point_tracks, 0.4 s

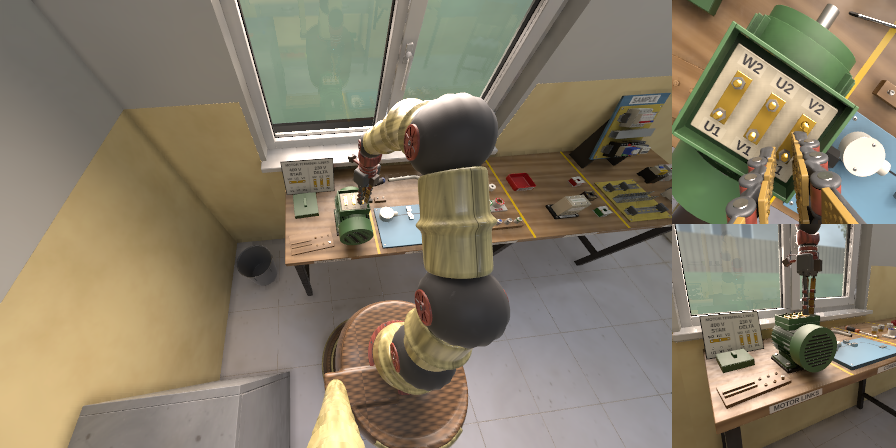R 110 -104 931, 0 52 86, 74 -58 35, 14. Camera 950, 0 -52 -86
0: (364.9, 178.1, 0.829)
1: (358.6, 200.2, 0.925)
2: (364.3, 195.8, 0.937)

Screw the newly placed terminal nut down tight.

0: (365.0, 177.8, 0.828)
1: (359.8, 200.7, 0.922)
2: (363.4, 194.9, 0.938)
